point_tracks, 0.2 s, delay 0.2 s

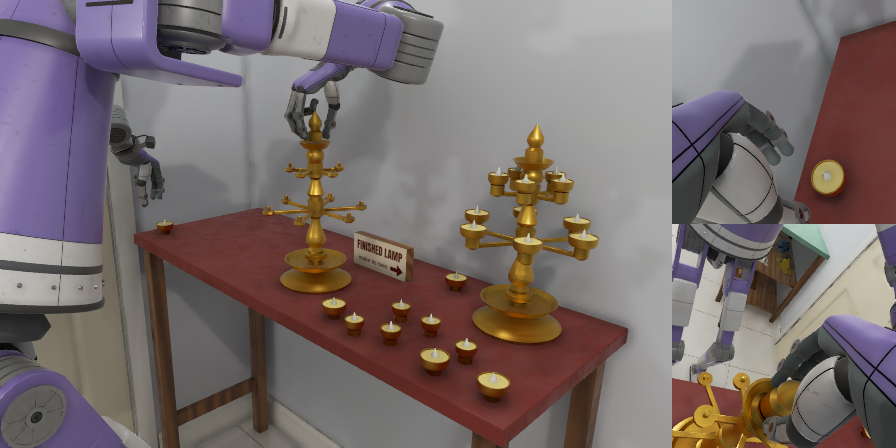R -39 -172 1038, -2 96 29, -93 9 -36, 27, tips 15 26 124, 24 67 125, 7 67 125, -10 40 66. L -459 -66 1373, 0 94 33, -13 33 -94, 46, tips 15 -16 125, 24 -78 125, 6 -77 125, -10 -40 66. Base. Camera 431, 1 -96 -29
0: (314.6, 64.2, 1.003)
1: (325.7, 130.6, 1.046)
2: (302.1, 131.3, 1.029)
3: (0.015, 0.026, 0.124)
4: (0.024, 0.067, 0.125)
5: (0.007, 0.067, 0.125)
6: (-0.010, 0.040, 0.066)
10: (144.1, 148.5, 1.333)
11: (143.6, 200.3, 1.342)
12: (155.3, 192.8, 1.404)
13: (0.015, -0.016, 0.125)
14: (0.024, -0.078, 0.125)
15: (0.006, -0.077, 0.125)
16: (-0.010, -0.040, 0.066)
base: (0.000, 0.000, 0.000)

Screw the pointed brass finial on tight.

0: (314.4, 64.0, 1.003)
1: (325.9, 130.3, 1.046)
2: (302.7, 131.4, 1.027)
6: (-0.010, 0.040, 0.065)
10: (144.1, 148.6, 1.333)
11: (143.6, 200.4, 1.341)
12: (155.4, 192.9, 1.403)
14: (0.024, -0.078, 0.126)
15: (0.006, -0.078, 0.125)
16: (-0.010, -0.040, 0.065)
